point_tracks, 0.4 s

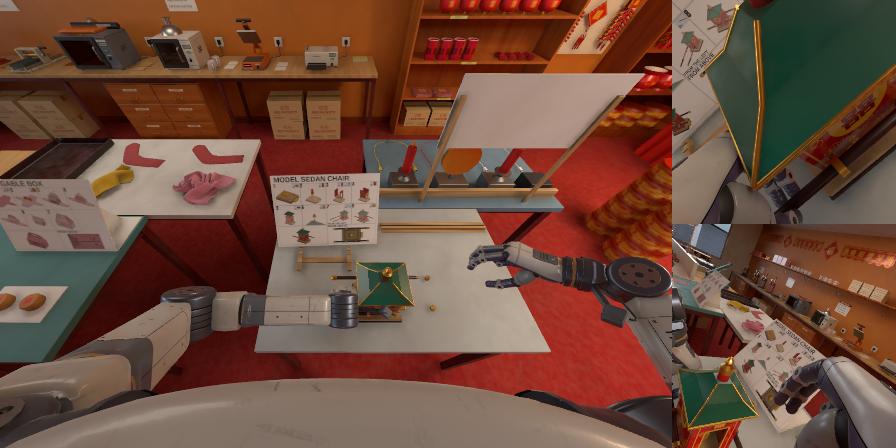R 352 119 538, -47 47 75, -65 -76 7, 44, tips 14 18 124, 24 76 125, 6 76 125, -10 40 66, -22 39 59. L 39 280 712, -1 77 63, -9 63 -77, 8, tips 15 -34 124, 24 -58 125, 6 -56 125, -10 -43 56, -22 -42 51. Base. Head 0 51. Camera 1612, 0 -63 -78
0: (538.9, 254.5, 0.448)
1: (490.7, 283.1, 0.536)
2: (472.3, 262.4, 0.540)
3: (0.014, 0.018, 0.124)
4: (0.024, 0.076, 0.125)
5: (0.006, 0.076, 0.125)
6: (-0.010, 0.040, 0.066)
7: (-0.022, 0.039, 0.059)
10: (349.1, 289.0, 0.636)
11: (347.0, 315.2, 0.702)
12: (347.4, 307.1, 0.723)
13: (0.015, -0.034, 0.124)
14: (0.024, -0.058, 0.125)
15: (0.006, -0.056, 0.125)
16: (-0.010, -0.043, 0.056)
17: (-0.022, -0.042, 0.051)
base: (0.000, 0.000, 0.000)
head: (0.001, 0.895)

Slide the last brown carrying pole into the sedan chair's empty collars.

0: (538.9, 254.5, 0.448)
1: (490.7, 283.1, 0.536)
2: (472.2, 262.4, 0.540)
3: (0.015, 0.018, 0.124)
4: (0.024, 0.077, 0.125)
5: (0.006, 0.077, 0.125)
6: (-0.010, 0.040, 0.065)
7: (-0.021, 0.039, 0.059)
10: (349.9, 288.9, 0.636)
11: (347.6, 315.5, 0.700)
12: (348.1, 306.7, 0.723)
13: (0.015, -0.032, 0.124)
14: (0.024, -0.060, 0.125)
15: (0.006, -0.059, 0.125)
17: (-0.022, -0.042, 0.050)
